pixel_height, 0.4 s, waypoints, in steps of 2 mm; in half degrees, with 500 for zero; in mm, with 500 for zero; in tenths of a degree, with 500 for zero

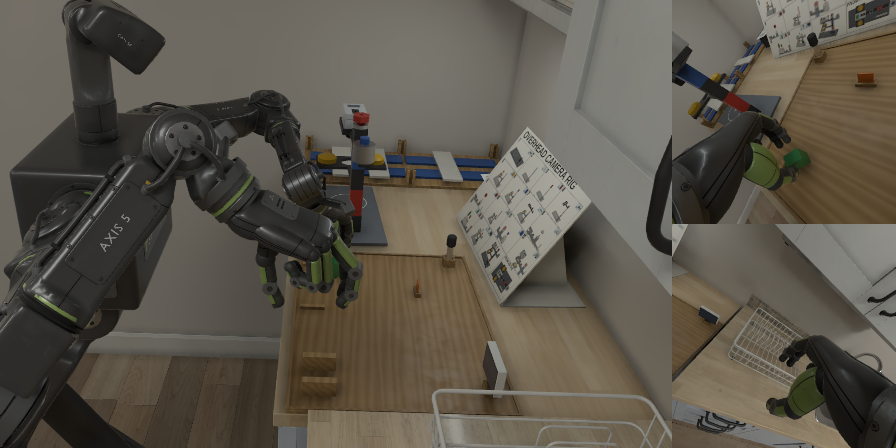R -7 414 622, 17 99 -1, 98 -17 -7, 59, tips 15 10 124, 24 84 125, 6 84 125, -10 41 66, -21 39 60. L 35 719 1252, 0 100 1, -60 0 -80, 36, tips 15 -21 125, 24 -72 126, 6 -72 126, -10 -40 66, -21 -39 59. Base. Camera 1667, 3 46 89, 100 -5 0

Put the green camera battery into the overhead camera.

R309294626500500500501t500500500i500500500m500500500r500500499l500500500 L333258464500500500500r500499500l500500500 B500500500
